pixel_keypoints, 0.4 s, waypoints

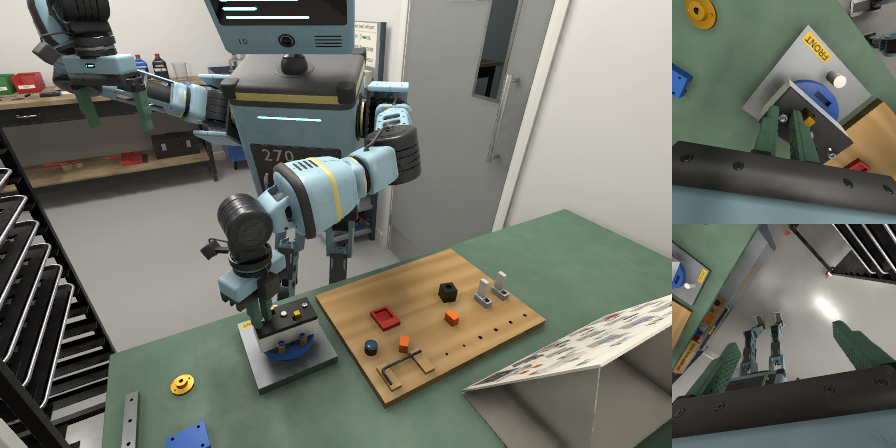R -427 -200 692, 0 85 53, -98 -10 17, 110. L -138 172 648, 1 85 53, 59 -44 68, 14. Base. Camera 603, 0 -85 -53

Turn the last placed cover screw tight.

R263248500 L416562500429632493421642507
